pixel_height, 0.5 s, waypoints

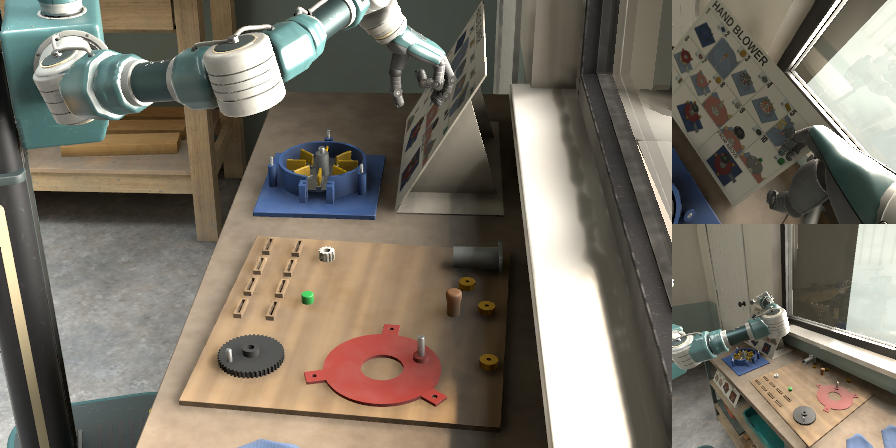R 122 692 1731, -2 100 1, 97 2 24, 50, tips 15 14 125, 23 79 126, 6 80 126, -10 40 66, -21 39 59. Base. Camera 906, -1 47 88, 100 3 0

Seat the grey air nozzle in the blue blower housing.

R436101233498568501500t500500500i500500500m500499500r500500500l500500500 B500500500
